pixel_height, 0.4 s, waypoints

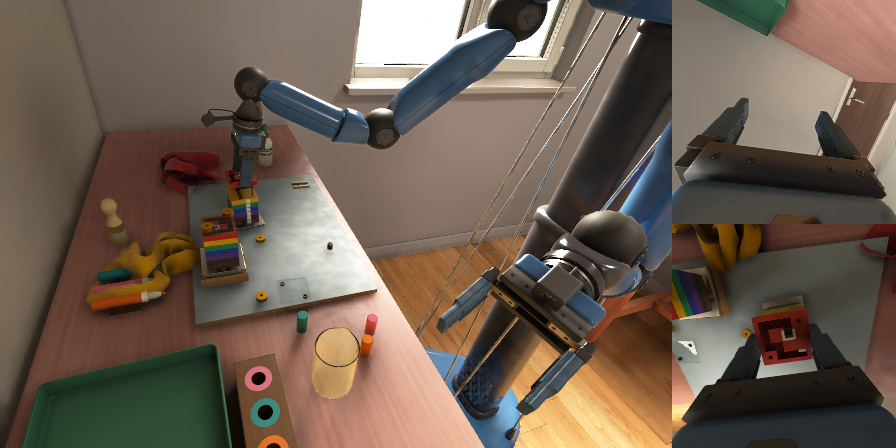R -196 472 833, -14 99 -6, -41 0 91, 67. L 187 320 228, -76 31 -57, 63 13 -77, 94. Base. Camera 626, 6 59 81, 100 -9 0

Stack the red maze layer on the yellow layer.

R241175152500500500490 L486357307500500499500 B500500500
